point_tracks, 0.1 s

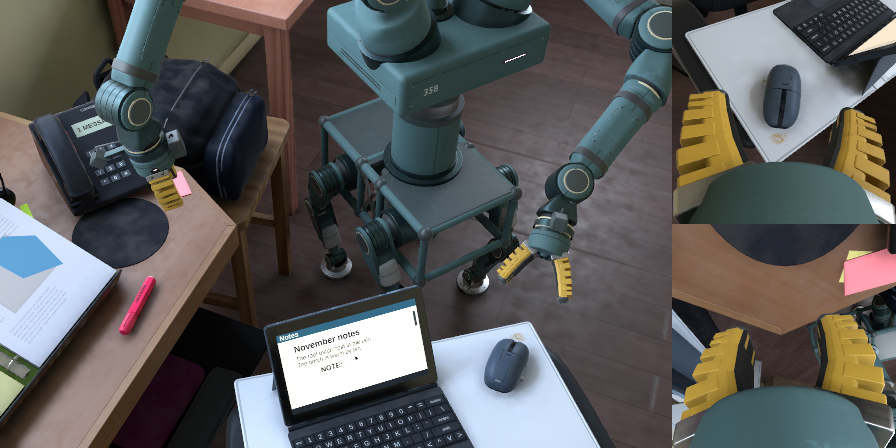R -290 -63 1374, 20 62 76, -28 -70 65, 52. L 335 111 1340, -37 91 -19, -89 -29 36, 73. Camera 1830, 0 -68 -73
0: (142.1, 138.4, 1.283)
1: (171.4, 201.0, 1.350)
2: (165.7, 173.2, 1.397)
10: (554.3, 224.0, 1.363)
11: (505.4, 279.5, 1.357)
12: (558.7, 296.9, 1.323)

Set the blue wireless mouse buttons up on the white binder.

0: (142.1, 138.4, 1.283)
1: (171.3, 200.8, 1.351)
2: (165.7, 173.5, 1.397)
10: (555.0, 222.3, 1.363)
11: (506.1, 277.7, 1.357)
12: (558.9, 295.0, 1.323)
